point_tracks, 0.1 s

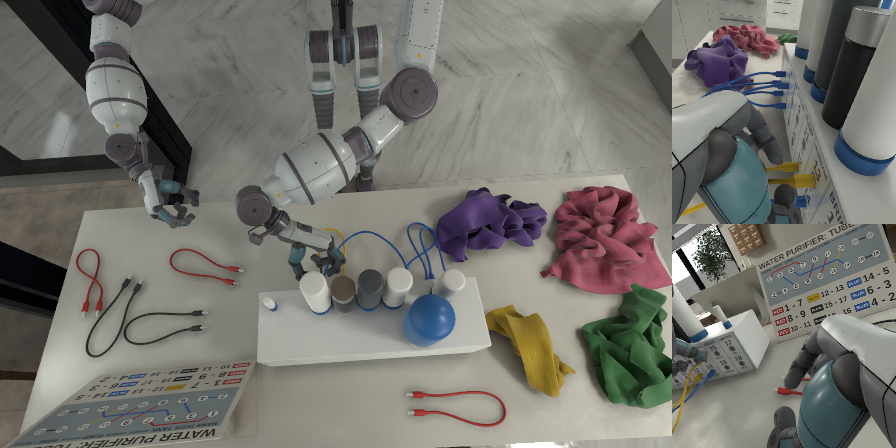R -388 -34 980, 86 33 40, -9 86 -51, 12, tips 24 36 133, 26 81 136, 9 55 93. L -39 135 901, 16 87 46, -98 21 -6, 14, tips 25 -34 134, 26 -82 135, 8 -54 93. Base. Camera 970, -5 -43 -90
0: (149.9, 195.3, 0.932)
1: (197.5, 206.0, 0.988)
2: (194.2, 215.5, 0.972)
3: (0.024, 0.036, 0.133)
4: (0.026, 0.081, 0.136)
5: (0.009, 0.055, 0.093)
10: (310.9, 235.6, 0.846)
11: (313.3, 277.3, 0.900)
12: (326.3, 274.4, 0.902)
13: (0.025, -0.034, 0.134)
14: (0.026, -0.082, 0.135)
15: (0.008, -0.054, 0.093)
base: (0.000, 0.000, 0.000)

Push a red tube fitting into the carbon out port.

0: (156.4, 207.1, 0.930)
1: (202.8, 219.5, 0.990)
2: (199.0, 229.3, 0.975)
3: (0.023, 0.036, 0.133)
4: (0.026, 0.082, 0.136)
5: (0.008, 0.055, 0.092)
10: (316.7, 223.9, 0.840)
11: (315.6, 266.3, 0.894)
12: (328.0, 265.2, 0.894)
13: (0.024, -0.035, 0.133)
14: (0.026, -0.081, 0.135)
